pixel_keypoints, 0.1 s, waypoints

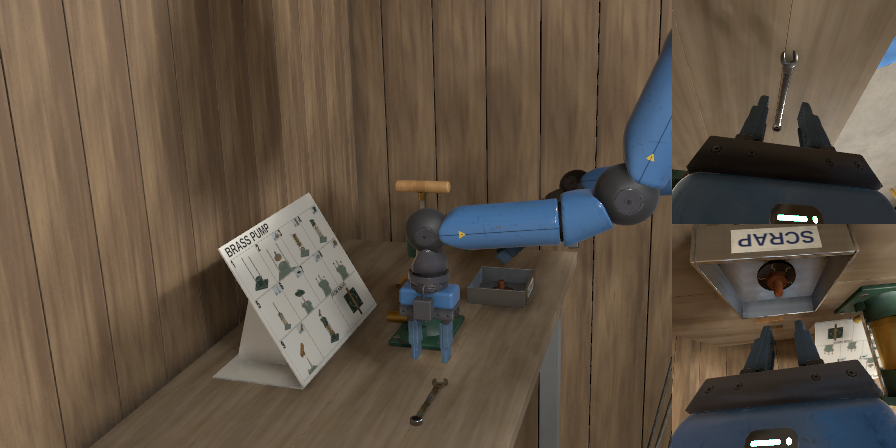R 385 68 1930, -65 67 35, -20 28 -94, 31. L 166 224 1474, 6 96 29, 92 6 -39, 42. Base. Camera 1497, -6 -96 -27

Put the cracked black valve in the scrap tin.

R704482499666531499665540498 L592593500611692500577686500 B500500500
